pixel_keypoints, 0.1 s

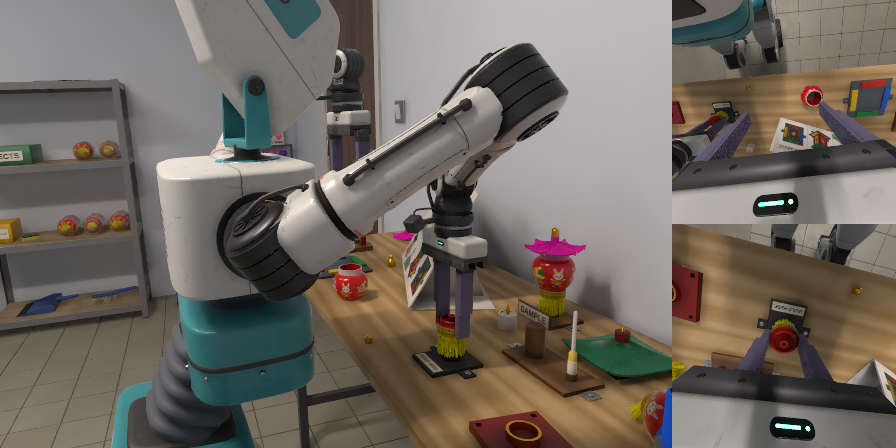R 206 178 880, 4 98 21, -36 -18 92, 50. L 30 -71 1062, 4 98 21, -36 -19 92, 128. Base. Camera 443, -4 -98 -22

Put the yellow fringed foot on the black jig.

R615557501625664505604643499 L511364500
